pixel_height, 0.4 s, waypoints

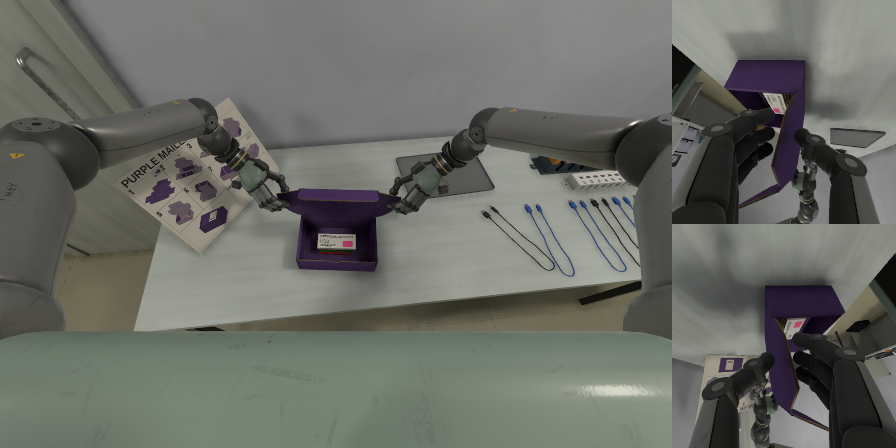R 168 630 435, -66 72 -22, 18 -14 -97, 21, tips 0 -20 145, 23 18 146, 0 18 147, -23 19 146. L -151 631 443, 65 71 -28, 25 14 96, 22, tips 0 21 145, 23 -20 147, 0 -18 147, -23 -20 147. Base. Head 0 60. Camera 801, 0 87 50, 100 0 0

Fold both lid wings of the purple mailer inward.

R392200171500500500488t500505500i500493500m500493500r500494500 L283198170500500500486t500492500i500507500m500507500r500508500 B500500500 E501499
